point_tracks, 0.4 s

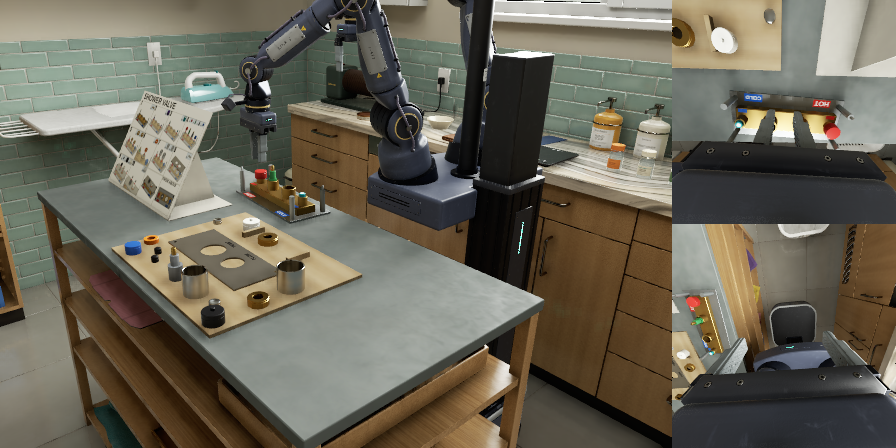R 57 -482 1730, -1 92 38, 76 -24 60, 110. L -204 -180 1501, -3 93 38, -60 -32 74, 26. Base. Camera 563, 1 -92 -38
0: (354.5, 23.1, 1.684)
1: (337.5, 66.4, 1.691)
2: (369.1, 63.2, 1.769)
10: (256.6, 109.5, 1.456)
11: (253.4, 153.0, 1.518)
12: (262.0, 157.0, 1.485)
base: (0.000, 0.000, 0.000)

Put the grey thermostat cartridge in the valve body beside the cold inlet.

10: (237.9, 119.4, 1.355)
11: (234.2, 165.6, 1.417)
12: (243.6, 170.4, 1.381)
